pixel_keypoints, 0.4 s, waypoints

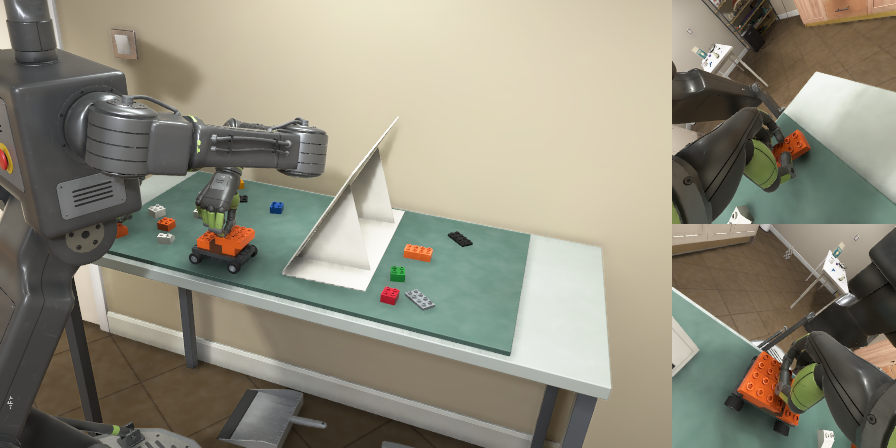R -244 26 1266, -4 89 45, -32 41 -85, 0, tips 18 40 105, 21 51 106, 7 44 68, -10 40 61, -21 40 55. L -540 8 1408, -4 89 46, 66 -32 68, 8, tips 18 -31 106, 18 -63 108, 7 -45 63, -10 -43 56, -22 -42 50. Base. Camera 693, 4 -89 -45

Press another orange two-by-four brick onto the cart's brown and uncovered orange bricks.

R426424444433499450423507445t500489501i497515502m500500506r500500506l500499505 L311406443319476445314481445t500492497i502508497m500500500r500500501l501500500
